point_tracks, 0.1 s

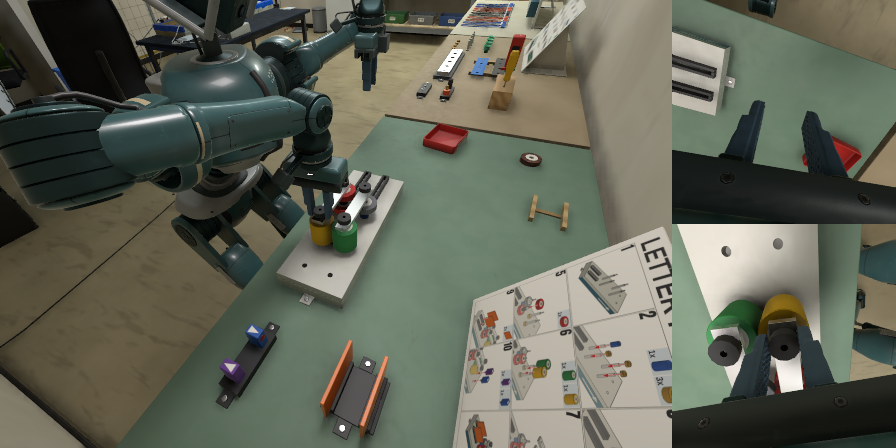R -33 -28 618, 5 71 70, -94 -21 28, 27. L 89 -377 805, 5 71 70, 36 -67 65, 37. Base. Camera 542, -5 -71 -70
0: (313.2, 159.2, 0.534)
1: (329.7, 211.7, 0.611)
2: (308.6, 207.2, 0.624)
10: (369.6, 29.5, 0.721)
11: (371.4, 77.9, 0.824)
12: (365.3, 85.6, 0.787)
base: (0.000, 0.000, 0.000)

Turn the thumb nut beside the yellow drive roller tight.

0: (314.1, 159.3, 0.533)
1: (328.6, 211.8, 0.611)
2: (310.3, 207.7, 0.623)
10: (369.7, 29.6, 0.721)
11: (371.5, 78.0, 0.824)
12: (365.3, 85.7, 0.786)
